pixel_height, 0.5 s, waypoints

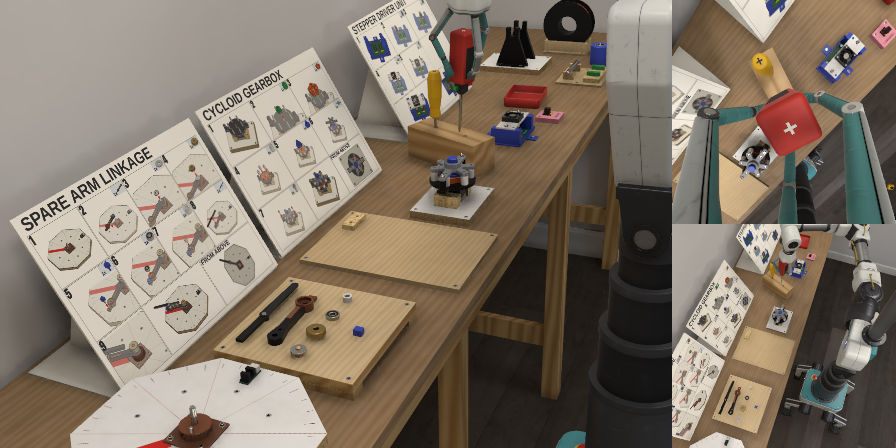R 227 572 1805, -4 98 18, 96 9 -28, 38, tips 0 -27 197, 36 5 200, 1 12 195. Camera 770, -3 44 90, 100 6 0

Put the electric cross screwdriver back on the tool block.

R464073200499500498484t499534488i445472473m523479486
